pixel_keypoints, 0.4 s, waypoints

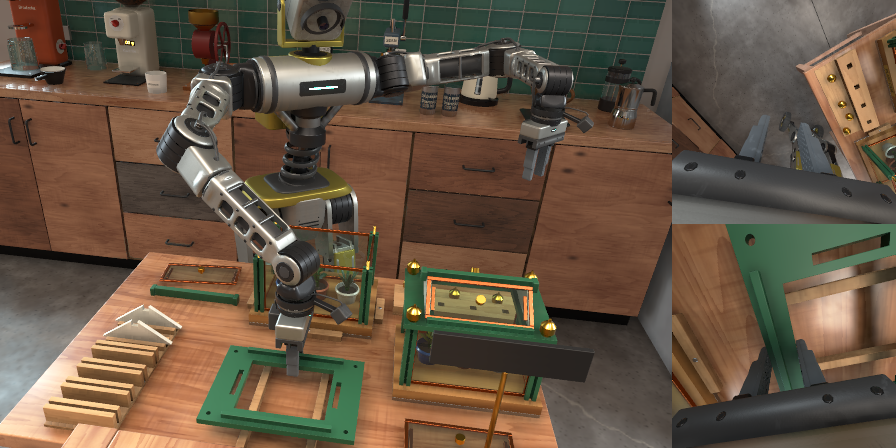R -74 249 1005, -4 89 46, -14 45 -88, 31. L 453 -118 1270, -5 89 46, -78 26 -57, 36. Base. Camera 735, 5 -89 -46

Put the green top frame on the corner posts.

R462541462462623450460634477 L707346500 B500500500
